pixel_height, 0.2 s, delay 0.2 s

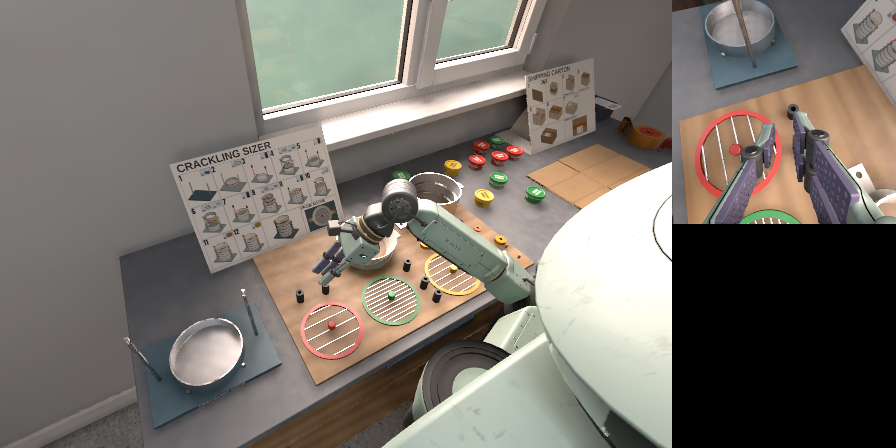R -22 615 486, -60 79 -10, -17 0 99, 19. Base. Camera 736, 0 69 73, 100 0 0

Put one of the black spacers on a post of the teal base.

R341272081498500511500 B500500500
